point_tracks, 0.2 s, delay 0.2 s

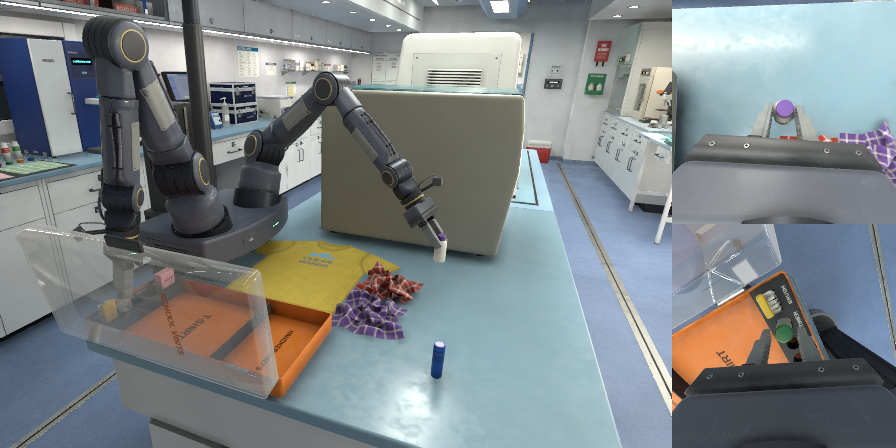R -498 153 981, -12 96 25, -72 -26 65, 38. L 285 49 1154, 53 85 -6, -54 28 -79, 31. Base. Camera 579, 2 -94 -34
0: (121.7, 239.5, 0.952)
1: (126.6, 292.9, 0.963)
2: (117.0, 284.0, 1.000)
10: (415.5, 203.8, 1.160)
11: (435.7, 243.7, 1.133)
12: (442.1, 237.9, 1.174)
base: (0.000, 0.000, 0.000)

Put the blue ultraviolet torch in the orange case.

0: (126.7, 226.2, 0.937)
1: (132.9, 280.6, 0.947)
2: (121.4, 272.6, 0.983)
10: (415.5, 203.7, 1.161)
11: (436.0, 243.5, 1.135)
12: (441.9, 238.0, 1.173)
